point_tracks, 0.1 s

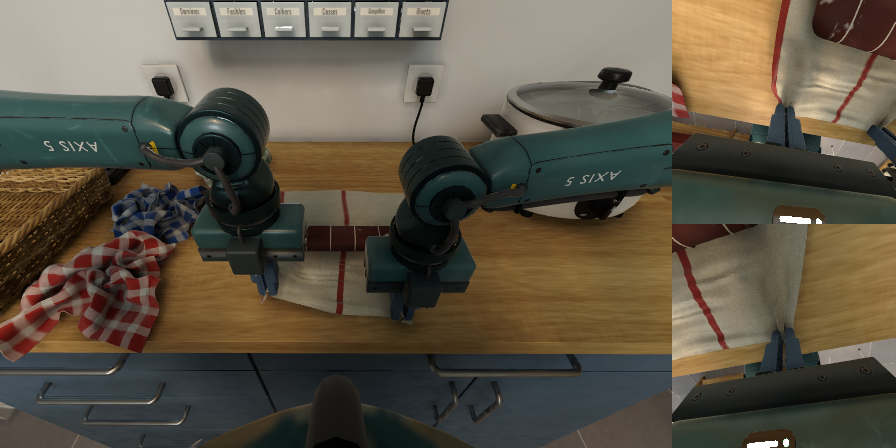R 89 116 387, 0 74 68, 100 0 0, 6. L -90 80 378, 0 74 67, 100 0 0, 2. Base. Head 0 42. Camera 1259, 0 -74 -67
0: (418.2, 248.9, 0.306)
1: (390.9, 308.5, 0.387)
2: (410.3, 308.5, 0.387)
10: (248.7, 214.7, 0.297)
11: (275.3, 283.3, 0.378)
12: (259.0, 283.3, 0.378)
base: (0.000, 0.000, 0.000)
head: (0.001, 0.733)

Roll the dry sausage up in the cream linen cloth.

0: (419.0, 240.9, 0.304)
1: (391.3, 302.6, 0.385)
2: (410.8, 302.7, 0.385)
10: (248.7, 213.4, 0.297)
11: (274.7, 282.2, 0.378)
12: (259.6, 282.2, 0.378)
